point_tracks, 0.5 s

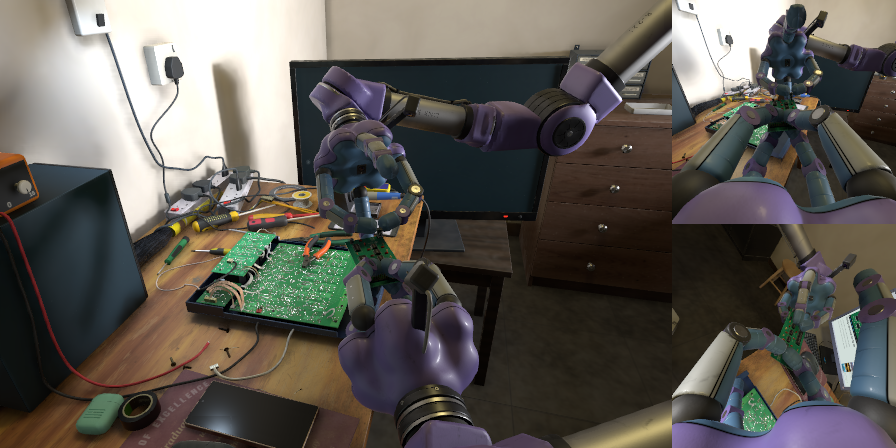R 59 7 584, 19 81 -55, -98 16 -10, 1, tips 0 -10 163, 121 0 174, 0 11 163, -121 0 174. L 54 62 520, -12 -51 85, 67 -68 -31, 2, tips 0 10 177, 11 1 178, -1 -11 178, -11 0 177. Camera 506, -3 -88 -48
0: (359.0, 162.2, 0.650)
1: (386.3, 227.0, 0.585)
2: (371.2, 229.5, 0.583)
3: (0.000, -0.010, 0.163)
4: (0.121, 0.000, 0.174)
5: (0.000, 0.011, 0.163)
6: (-0.121, 0.000, 0.174)
10: (407.4, 351.8, 0.417)
11: (387.0, 269.3, 0.516)
12: (374.3, 281.0, 0.523)
13: (0.000, 0.010, 0.177)
14: (0.011, 0.001, 0.178)
15: (-0.001, -0.011, 0.178)
16: (-0.011, 0.000, 0.177)

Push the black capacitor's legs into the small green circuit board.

0: (367.7, 164.3, 0.656)
1: (395.5, 228.6, 0.591)
2: (381.2, 231.0, 0.589)
3: (0.000, -0.006, 0.160)
4: (0.122, 0.000, 0.174)
5: (-0.001, 0.006, 0.159)
10: (407.6, 351.8, 0.418)
11: (386.6, 269.8, 0.517)
12: (374.9, 280.5, 0.523)
13: (-0.006, -0.018, 0.155)
14: (-0.019, -0.016, 0.154)
15: (0.007, 0.029, 0.143)
16: (0.020, 0.014, 0.153)
